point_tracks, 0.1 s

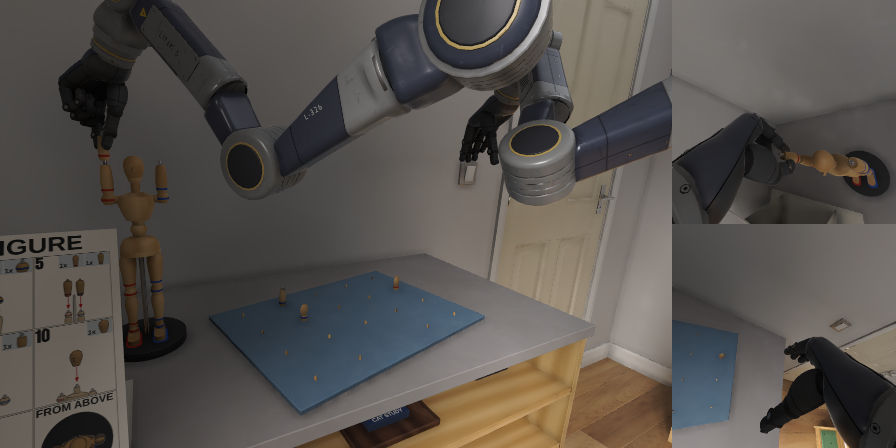R 322 -149 823, -4 97 22, -19 -22 96, 96, tips 15 -12 123, 21 106 124, 4 106 125, -13 107 122, -28 104 102. L -389 -139 606, -11 99 12, 84 16 -51, 3, tips 15 -34 124, 16 -59 126, 7 -45 63, -10 -43 56, -22 -42 51. Base. Camera 394, 4 -97 -22
0: (484.4, 101.2, 0.796)
1: (493.2, 158.4, 0.767)
2: (463.9, 155.8, 0.878)
3: (0.015, -0.012, 0.123)
4: (0.021, 0.106, 0.124)
5: (0.004, 0.106, 0.125)
6: (-0.013, 0.107, 0.122)
7: (-0.028, 0.104, 0.102)
10: (103.6, 64.6, 0.592)
11: (104.7, 139.9, 0.600)
12: (97.6, 139.3, 0.612)
13: (0.015, -0.034, 0.124)
14: (0.016, -0.059, 0.126)
15: (0.007, -0.045, 0.063)
16: (-0.010, -0.043, 0.056)
17: (-0.022, -0.042, 0.051)
base: (0.000, 0.000, 0.000)

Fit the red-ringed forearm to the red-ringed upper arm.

0: (484.5, 101.2, 0.796)
1: (493.2, 158.4, 0.767)
2: (464.0, 155.7, 0.878)
10: (104.0, 68.2, 0.593)
11: (104.7, 143.3, 0.602)
12: (98.4, 142.7, 0.613)
13: (0.017, -0.047, 0.121)
14: (0.018, -0.046, 0.122)
16: (-0.010, -0.043, 0.057)
17: (-0.022, -0.042, 0.050)
